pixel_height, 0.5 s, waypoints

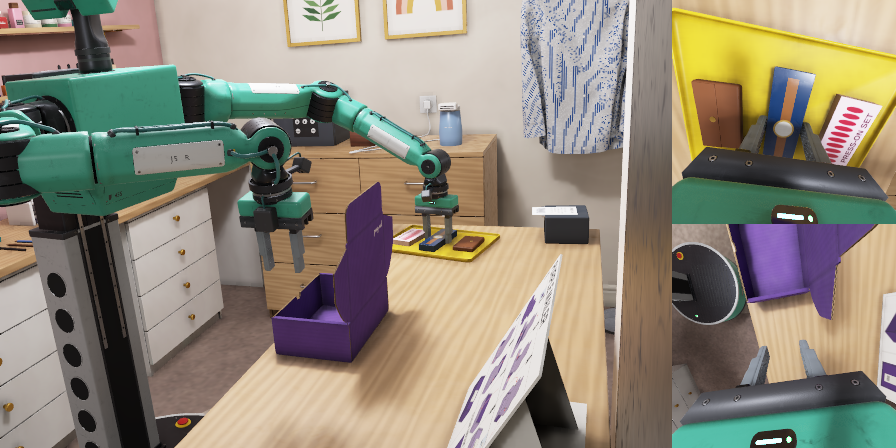R -117 363 1028, 4 99 12, 93 1 -36, 45. L 239 567 1720, 1 100 -1, -83 1 56, 50. Base. Camera 586, -2 28 96, 100 8 0

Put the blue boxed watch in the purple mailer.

R283262223 L437236020500500500493 B500500500
